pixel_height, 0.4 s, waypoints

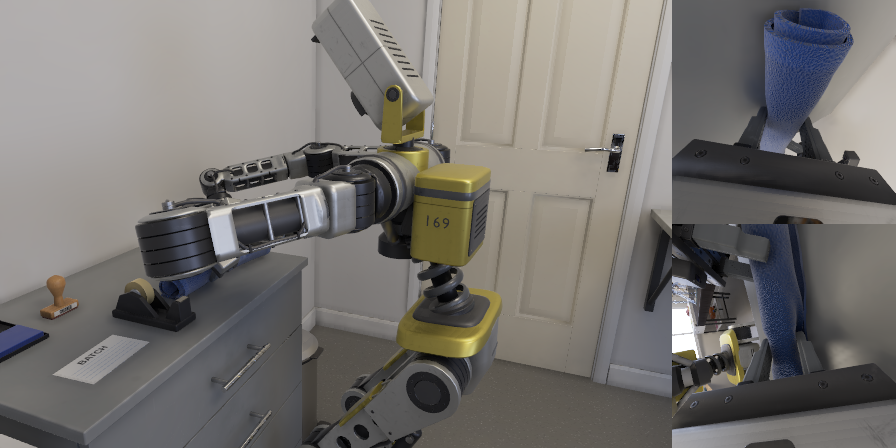R -237 397 1091, 37 66 -66, -65 69 32, 34. L -277 398 988, -34 70 63, -69 -64 34, 44. Base. Camera 437, 1 28 96, 100 -2 0

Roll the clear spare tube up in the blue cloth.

R233250040497499495494 L205266041503500507485 B500500500
